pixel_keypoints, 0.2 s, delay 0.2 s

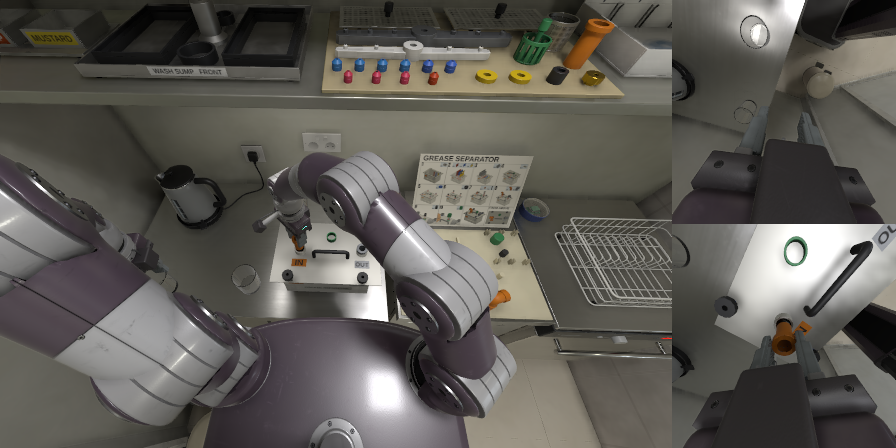R -113 41 768, 0 56 83, 69 60 -40, 32. L -393 123 572, 0 55 84, 13 83 -54, 44. Base. Camera 906, 0 -56 -83

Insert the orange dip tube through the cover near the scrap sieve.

R457488518460519508464525524 L283546500318603500325562500 B500500500
